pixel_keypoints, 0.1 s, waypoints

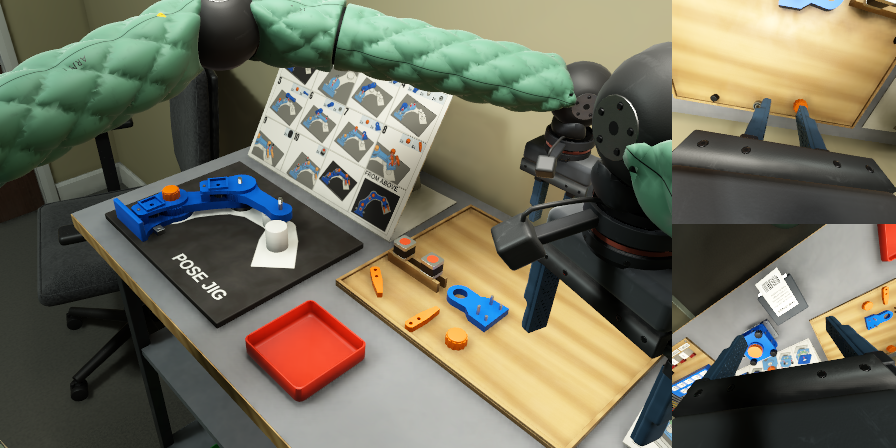R 194 110 477, -1 82 58, -42 -53 74, 110. L 331 -7 963, -2 82 58, -63 -45 63, 36. Base. Camera 663, 1 -81 -58

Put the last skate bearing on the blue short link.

R792524500816807500694631500 L764433516729516515761541516 B500500500
